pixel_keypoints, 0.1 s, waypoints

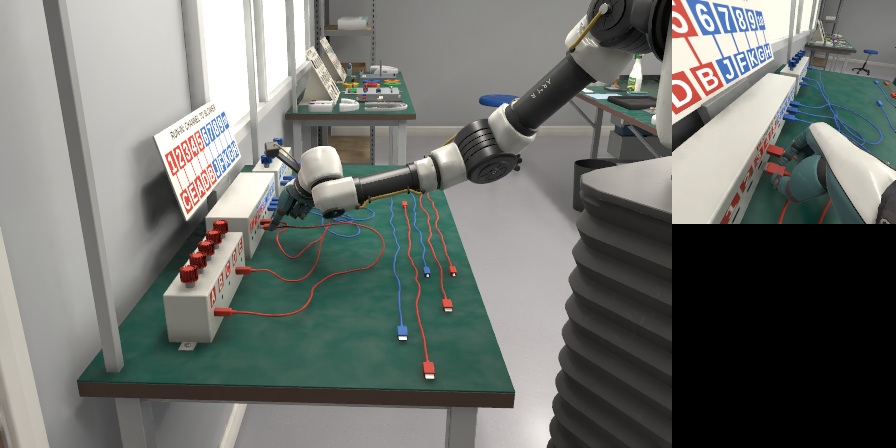R -135 -3 1321, -52 78 35, 7 -37 93, 5, tips 16 33 124, 16 59 125, 7 45 63, -10 43 56, -22 42 51. Base. Camera 507, -1 -94 -35

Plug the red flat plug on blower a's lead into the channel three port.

R461431500434499502435495498t501509498i502490497m500499500r500500500l500500500 B500500500
